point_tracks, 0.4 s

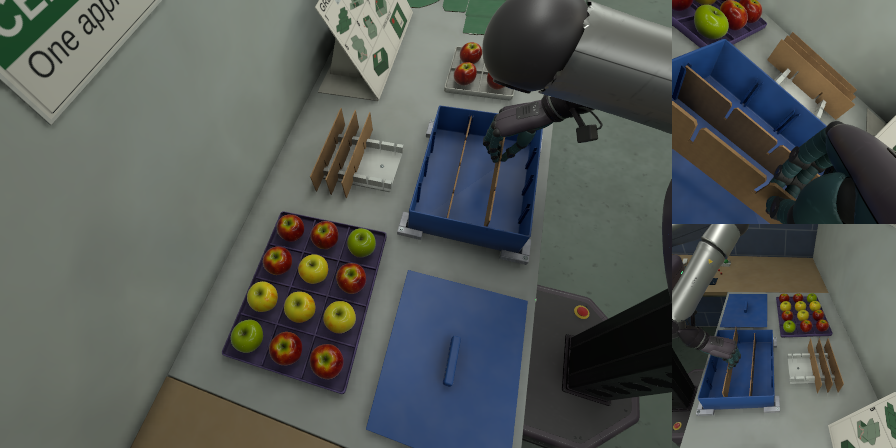R 360 -149 806, 7 50 86, -97 -16 17, 0, tips 16 39 125, 22 54 125, 4 53 125, -13 51 121, -27 50 109. Base. Camera 770, -13 -48 -87
0: (519.4, 113.2, 0.703)
1: (504.2, 155.4, 0.805)
2: (494.6, 154.2, 0.808)
3: (0.016, 0.039, 0.125)
4: (0.022, 0.054, 0.125)
5: (0.004, 0.053, 0.125)
6: (-0.013, 0.051, 0.121)
7: (-0.027, 0.050, 0.109)
base: (0.000, 0.000, 0.000)

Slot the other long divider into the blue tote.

0: (513.6, 127.3, 0.737)
1: (499.5, 166.2, 0.839)
2: (490.4, 165.0, 0.842)
3: (0.016, 0.043, 0.123)
4: (0.021, 0.053, 0.125)
5: (0.004, 0.051, 0.124)
